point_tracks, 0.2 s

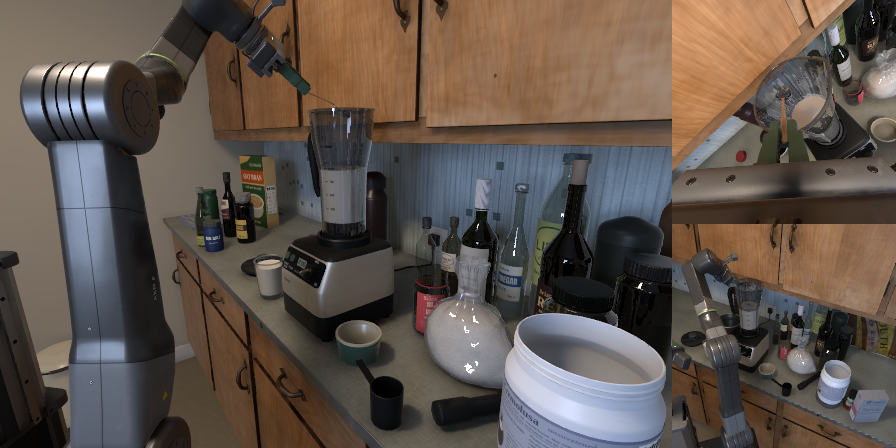R -69 -293 750, 68 49 55, 14 64 -75, 8. Camera 450, -3 -97 -25
0: (257.5, 41.9, 0.685)
1: (302.0, 83.2, 0.761)
2: (302.9, 87.9, 0.740)

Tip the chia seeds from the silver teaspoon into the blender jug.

0: (258.5, 40.9, 0.685)
1: (303.1, 82.6, 0.758)
2: (302.7, 87.1, 0.745)
